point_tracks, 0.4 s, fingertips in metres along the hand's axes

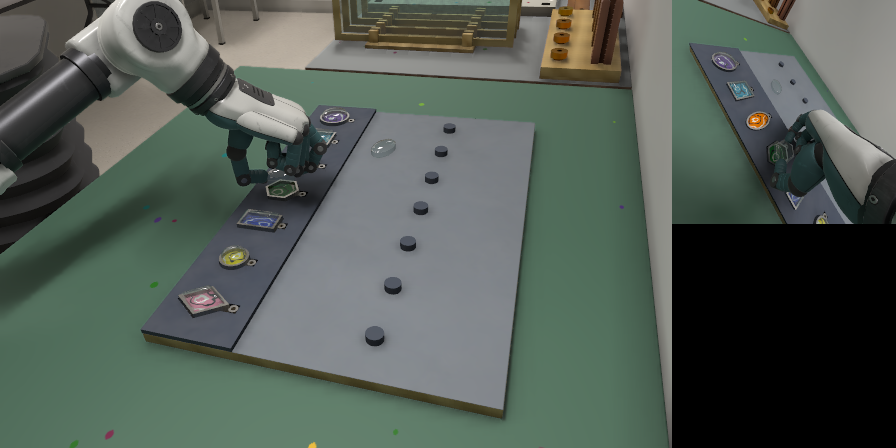R -64 -49 674, 8 81 58, 98 -18 12, 16, tips 17 25 106, 17 68 107, 7 44 64, -10 42 57, -22 41 52. Base. Camera 380, -8 -81 -59
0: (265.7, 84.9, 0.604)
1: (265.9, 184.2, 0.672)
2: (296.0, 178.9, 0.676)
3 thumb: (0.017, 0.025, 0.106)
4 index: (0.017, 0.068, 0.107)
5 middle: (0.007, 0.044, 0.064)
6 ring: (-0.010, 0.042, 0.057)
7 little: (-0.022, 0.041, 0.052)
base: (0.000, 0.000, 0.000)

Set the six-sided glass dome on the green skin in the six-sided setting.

0: (267.1, 95.4, 0.610)
1: (273.5, 191.6, 0.679)
2: (290.7, 188.5, 0.682)
3 thumb: (0.018, 0.029, 0.105)
4 index: (0.018, 0.063, 0.106)
6 ring: (-0.010, 0.041, 0.057)
7 little: (-0.021, 0.041, 0.052)
